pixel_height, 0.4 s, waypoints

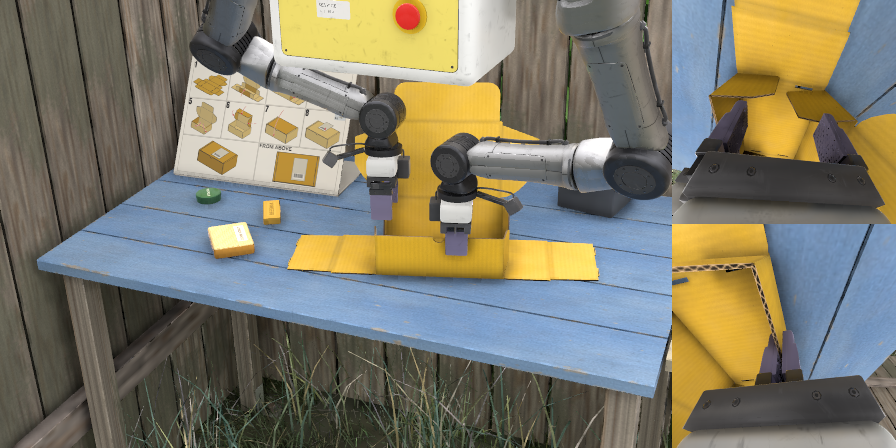R 179 807 1545, 0 100 1, -16 1 -99, 3. L 56 768 1656, -1 100 -7, 17 7 98, 82. Base. Camera 871, -2 44 90, 100 5 0

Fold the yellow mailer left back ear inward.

R456250057499503500498 L382214084508501499474 B500500500
